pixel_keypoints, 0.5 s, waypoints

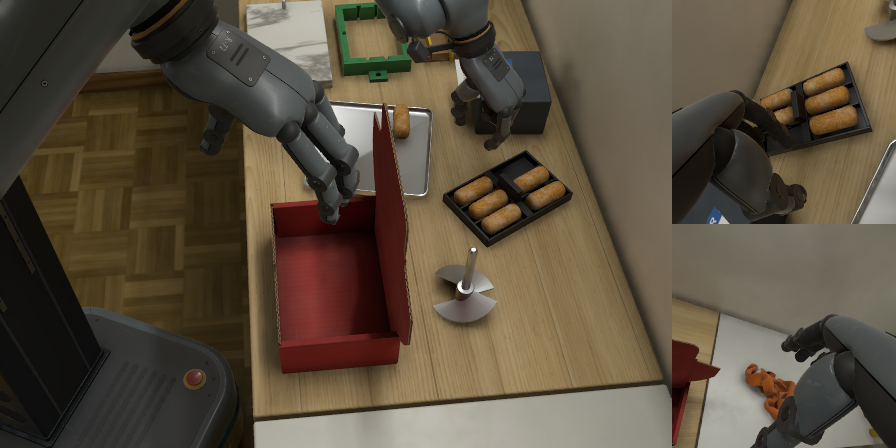R -49 -52 672, 0 61 79, 94 28 -22, 96, tips 17 -13 122, 29 106 123, 6 107 125, -18 107 121. L 212 -143 1222, -12 50 86, -81 -55 21, 24, tips 16 -19 123, 26 -75 125, 6 -44 75, -13 -40 66. Base. Camera 1774, -1 -61 -79

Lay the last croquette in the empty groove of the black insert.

R431236499 L586221556555303543579316548t500499500i500500500m500500500r500500500 B500500500
